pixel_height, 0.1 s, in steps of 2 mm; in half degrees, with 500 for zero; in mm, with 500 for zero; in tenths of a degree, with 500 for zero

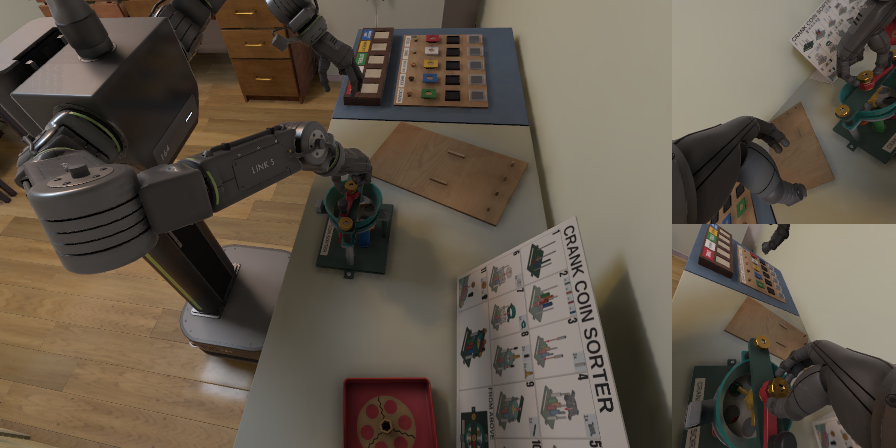R -26 552 505, 0 100 0, 80 0 60, 25, tips 13 20 105, 20 58 105, 5 58 105, -9 34 55, -18 33 50. L -39 477 725, -1 100 0, -94 0 35, 49, tips 13 -8 104, 20 -70 105, 6 -70 105, -8 -34 55, -18 -32 50. Base. Camera 1556, -8 80 59, 99 10 0

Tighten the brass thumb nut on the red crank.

R350184503500447500482t501516495i499492498m500493497r500500498l500500498 L339088540t500500500i500500500m500500500r500500499l501500500 B500500500
